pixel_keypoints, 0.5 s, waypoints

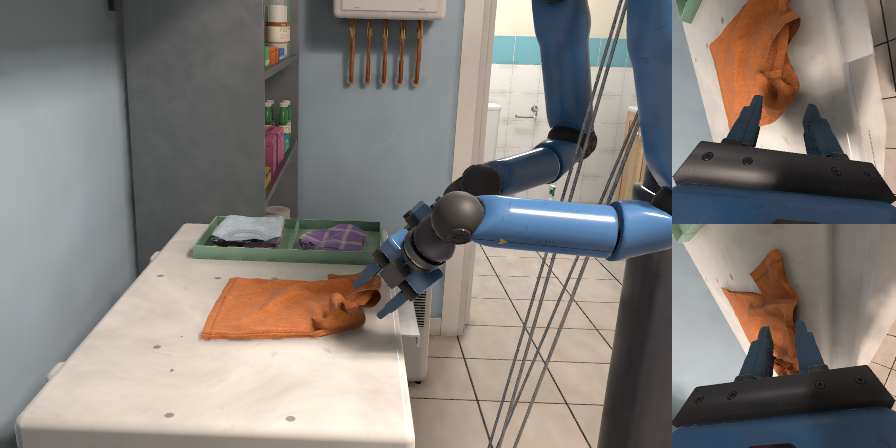R 105 72 1301, -74 65 13, 67 73 15, 30. L 63 117 1113, -49 56 66, 62 76 -18, 51. Base. Camera 502, 2 -96 -29

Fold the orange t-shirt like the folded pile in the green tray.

R581438475532498503558532475 L565489481549599458521555480 B500500500
